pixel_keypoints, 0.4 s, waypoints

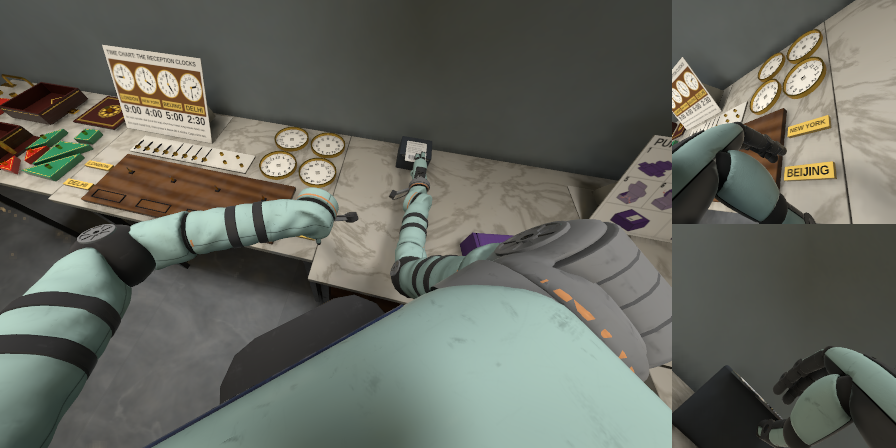R 292 -219 820, 19 -39 90, 16 -90 -42, 27, tips 12 19 105, 18 59 105, 3 59 105. L -63 9 590, 2 58 81, 41 74 -54, 78, tips 13 6 104, 18 -84 106, 3 -85 105. Base. Head -26 57. Camera 664, 1 -52 -86

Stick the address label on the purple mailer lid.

R583411516576416516581392511t500500500i500499500m500499500 L469457499481523503469486496t500499500i500499500m500501500 B500500500 E500500
